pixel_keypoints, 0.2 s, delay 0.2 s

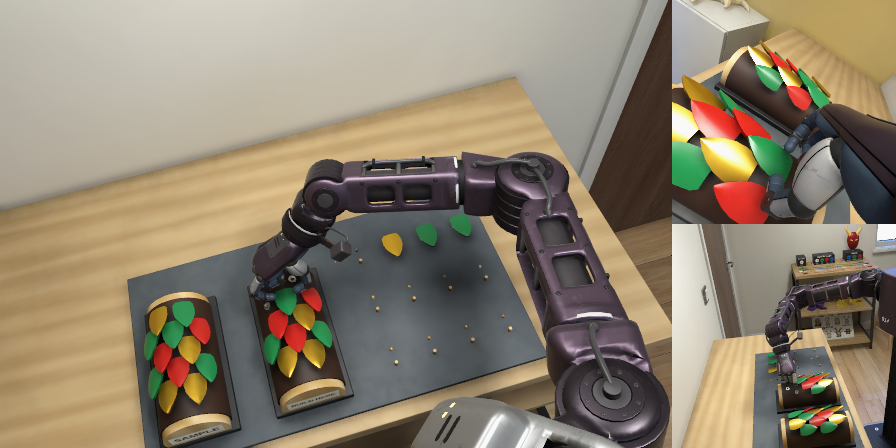R -78 110 980, 13 70 70, -96 27 -9, 16, tips 14 19 91, 14 57 91, 5 38 54, -8 35 48, -18 35 43. Base. Camera 961, -8 -55 -83

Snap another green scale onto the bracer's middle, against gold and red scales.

R434535514456611512444617514t500504498i501496499m500500500r500500500l500500500 B500500500
